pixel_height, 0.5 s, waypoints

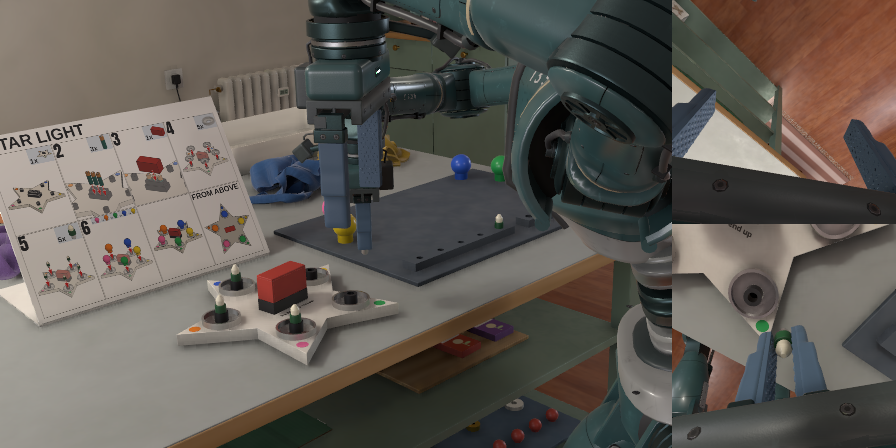R 19 452 1267, 0 100 1, 2 -1 100, 15. L 5 234 777, 0 100 0, -26 0 -97, 110. Base. Camera 562, -2 32 95, 100 5 0

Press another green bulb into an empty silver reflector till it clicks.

R349268074500500501485 L354191329 B500500500
